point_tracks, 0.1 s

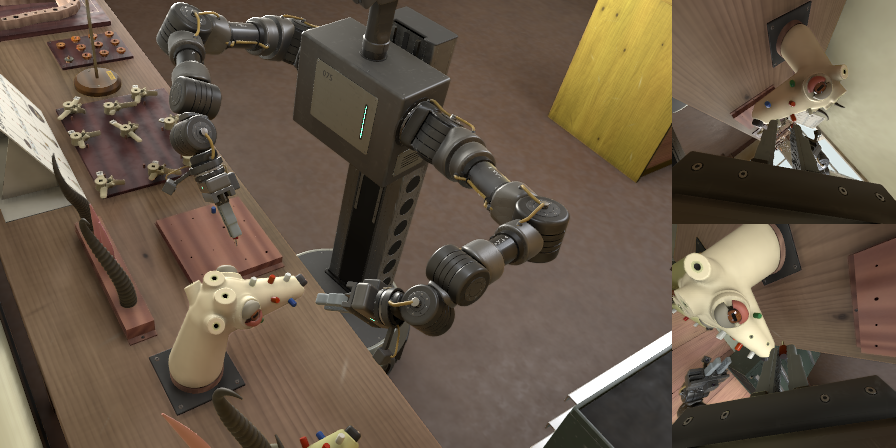R -210 14 1327, 36 91 20, -36 -6 93, 10. L -16 145 1193, -81 0 58, -53 -44 -73, 19. Base. Camera 1162, 13 -72 -68
0: (209.9, 176.0, 1.303)
1: (234.9, 230.3, 1.313)
2: (231.7, 229.2, 1.342)
10: (381.4, 305.9, 1.123)
11: (320.5, 297.5, 1.178)
12: (331.8, 304.9, 1.207)
base: (0.000, 0.000, 0.000)

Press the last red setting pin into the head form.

0: (222.2, 191.8, 1.287)
1: (248.4, 245.9, 1.287)
2: (245.7, 246.6, 1.306)
10: (381.3, 305.9, 1.122)
11: (320.4, 297.4, 1.178)
12: (331.7, 304.9, 1.207)
